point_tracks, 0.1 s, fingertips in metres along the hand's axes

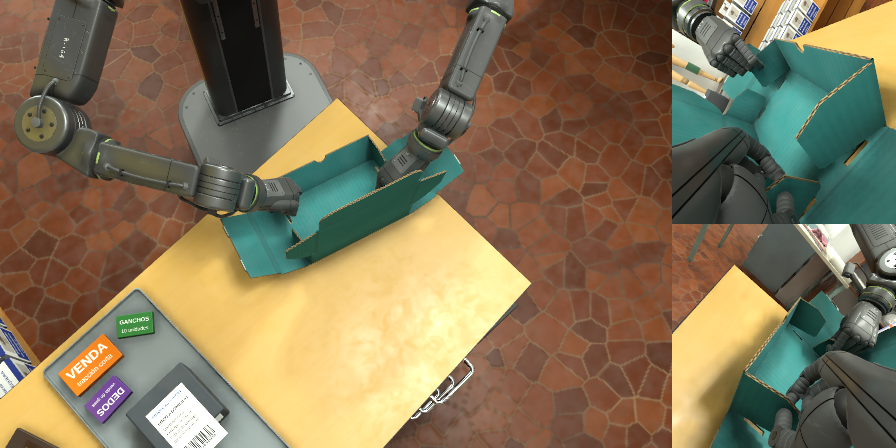R -101 -31 1221, 3 44 90, 90 -41 17, 0, tips 15 37 89, 15 50 91, 5 37 55, -8 34 50, -18 33 45. L 115 -63 1253, 10 53 84, 88 -44 17, 0, tips 13 -33 90, 16 -44 91, 6 -38 50, -9 -35 47, -18 -35 42. Base. Camera 1184, 1 -35 -94
0: (273.5, 173.9, 1.113)
1: (276.1, 208.4, 1.219)
2: (285.8, 204.1, 1.222)
3 thumb: (0.015, 0.037, 0.089)
4 index: (0.015, 0.050, 0.091)
5 middle: (0.005, 0.037, 0.055)
6 ring: (-0.008, 0.034, 0.050)
7 little: (-0.018, 0.033, 0.045)
10: (393.6, 151.5, 1.151)
11: (399.5, 188.0, 1.254)
12: (390.4, 192.5, 1.251)
13 thumb: (0.013, -0.033, 0.090)
14 index: (0.016, -0.044, 0.091)
15 middle: (0.006, -0.038, 0.050)
16 ring: (-0.009, -0.035, 0.047)
17 little: (-0.018, -0.035, 0.042)
base: (0.000, 0.000, 0.000)

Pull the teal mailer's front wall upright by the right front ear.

0: (274.4, 175.7, 1.114)
1: (276.7, 210.0, 1.221)
2: (286.7, 205.5, 1.224)
3 thumb: (0.018, 0.053, 0.077)
4 index: (0.019, 0.032, 0.079)
5 middle: (0.005, 0.037, 0.054)
6 ring: (-0.008, 0.034, 0.049)
7 little: (-0.018, 0.033, 0.044)
10: (394.7, 155.3, 1.159)
11: (399.7, 190.3, 1.263)
12: (390.7, 194.8, 1.260)
13 thumb: (0.018, -0.053, 0.077)
14 index: (0.020, -0.028, 0.078)
15 middle: (0.005, -0.037, 0.053)
16 ring: (-0.008, -0.035, 0.048)
